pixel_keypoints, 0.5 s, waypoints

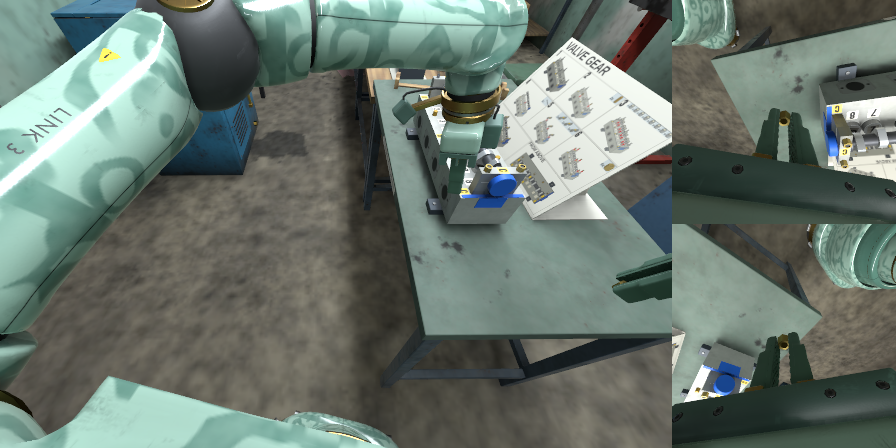R 341 70 310, -16 49 85, -67 59 -46, 12. L 201 -70 453, 20 66 72, 41 -72 56, 12. Base. Head 12 52. Camera 532, 0 -61 -79

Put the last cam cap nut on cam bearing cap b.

R907518501795580492793598510 L629334501619430493618442508 B563624401 E499500
